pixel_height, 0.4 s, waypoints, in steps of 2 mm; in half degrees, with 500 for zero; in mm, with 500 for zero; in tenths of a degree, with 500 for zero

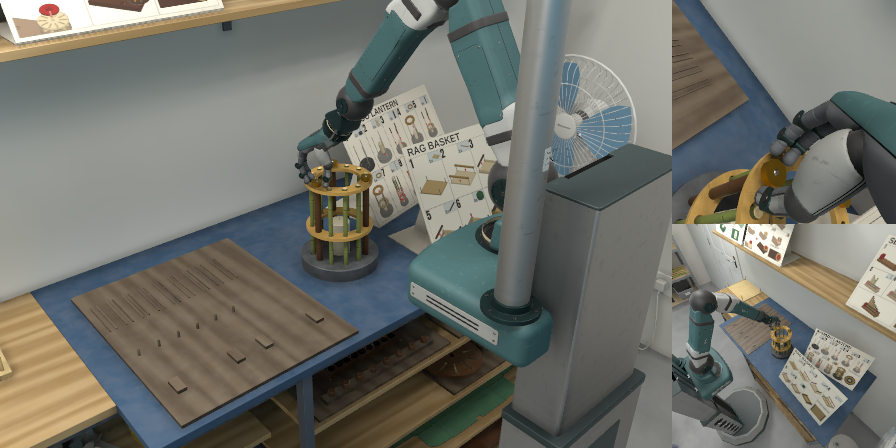R -54 666 1416, 6 100 7, -76 0 65, 32, tips 15 23 124, 24 71 125, 6 71 125. Base. Camera 1764, -1 48 88, 100 2 0

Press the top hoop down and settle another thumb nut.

R315181547506489495501t500500500i500500500m500500500 B500500500
